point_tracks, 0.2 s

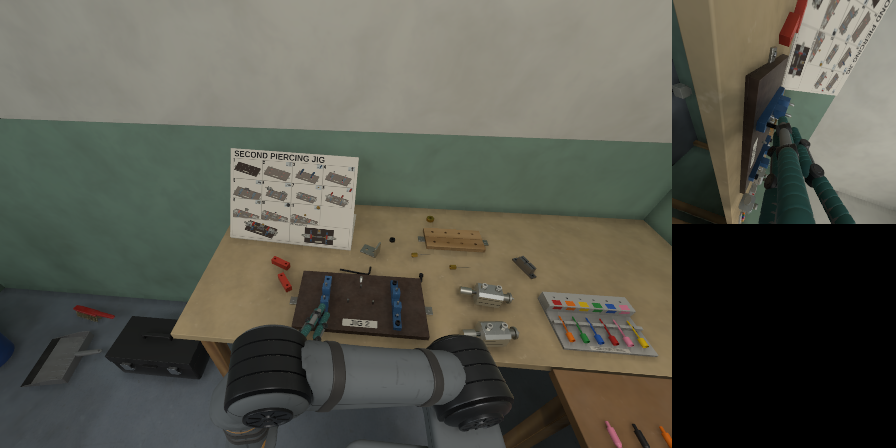R -38 222 730, 34 -43 83, -77 -64 -2, 15. Base. Camera 710, 0 -75 -66
0: (298.2, 350.5, 0.630)
1: (325.2, 316.7, 0.731)
2: (314.4, 307.7, 0.730)
base: (0.000, 0.000, 0.000)

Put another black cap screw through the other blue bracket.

0: (298.4, 351.7, 0.634)
1: (322.9, 316.0, 0.734)
2: (316.8, 310.9, 0.734)
